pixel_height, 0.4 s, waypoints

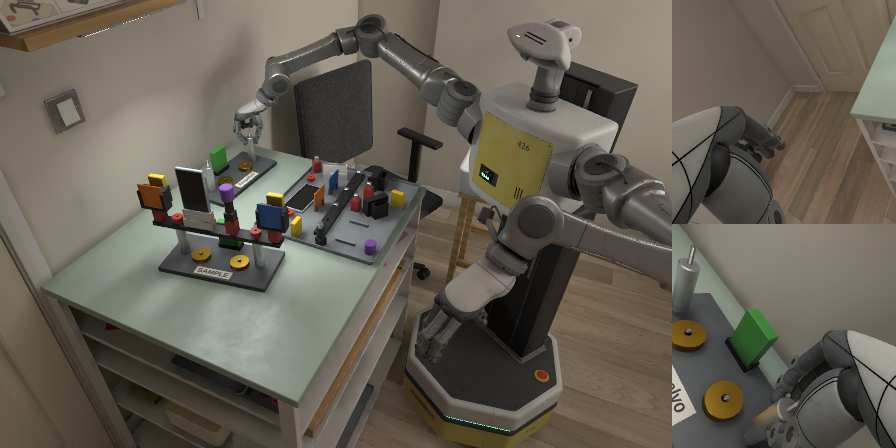R -292 773 1479, 0 100 0, -100 0 2, 17, tips 16 34 134, 25 66 134, 6 67 134, -11 44 68. L 197 639 535, 0 100 0, 86 0 51, 104, tips 9 10 133, 25 -112 135, 6 -113 135, -11 -113 131. Base. Camera 872, 0 61 79, 100 0 0

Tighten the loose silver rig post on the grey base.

R249139100500563500485t502525490i498488496m501488495r500501495 L451331233 B500500500
